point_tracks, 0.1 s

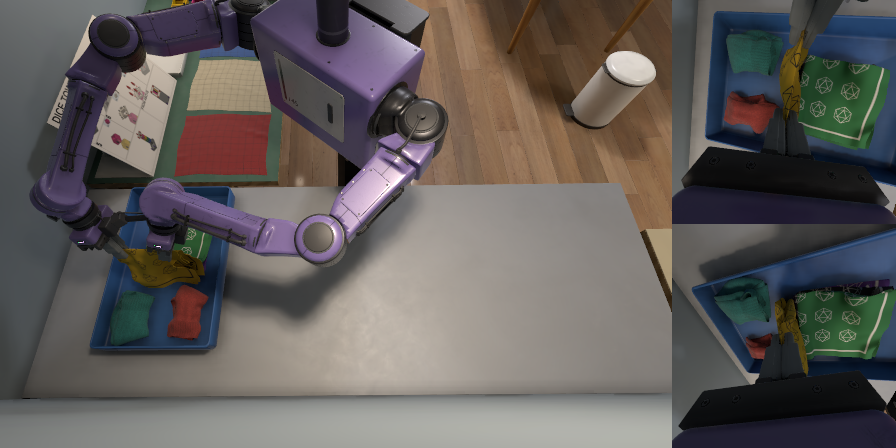R -529 69 876, 15 63 76, 5 -78 63, 5. L -418 74 875, -33 59 74, 1 -78 63, 7. Base. Camera 1757, -1 -42 -91
0: (87.3, 220.0, 0.784)
1: (118.3, 255.1, 0.868)
2: (122.6, 246.8, 0.884)
10: (163.8, 224.4, 0.787)
11: (166.9, 248.4, 0.884)
12: (163.5, 257.5, 0.867)
base: (0.000, 0.000, 0.000)

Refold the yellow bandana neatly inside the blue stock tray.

0: (94.1, 214.6, 0.805)
1: (124.4, 248.4, 0.891)
2: (127.7, 241.9, 0.904)
10: (169.1, 218.6, 0.807)
11: (171.2, 242.6, 0.904)
12: (168.0, 251.2, 0.888)
